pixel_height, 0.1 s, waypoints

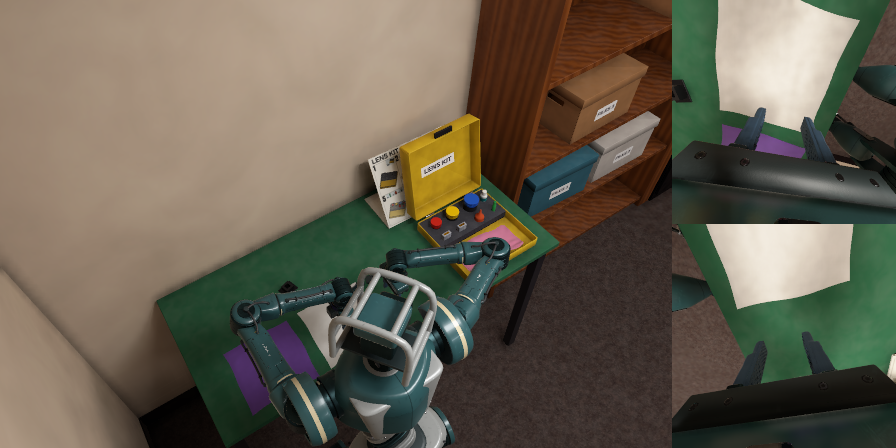R 77 1631 1051, -6 99 11, -50 -13 86, 50. L -97 1632 951, -7 99 10, 51 13 -85, 50. Base. Camera 1764, -5 77 64, 100 7 0

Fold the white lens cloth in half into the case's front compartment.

R390290131 L340318131500500500500 B500542499
